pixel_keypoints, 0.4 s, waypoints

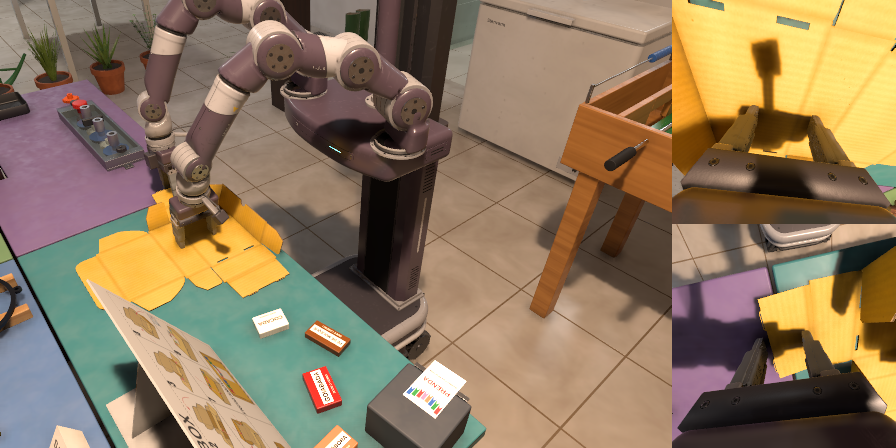R -421 -90 1324, 5 83 55, 63 40 -67, 50. L -324 24 1182, -16 66 73, -78 37 -51, 70. Base. Camera 765, 2 -79 -61

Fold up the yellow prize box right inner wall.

R328381486333438487345452486 L359467508342532506381508509 B500500500
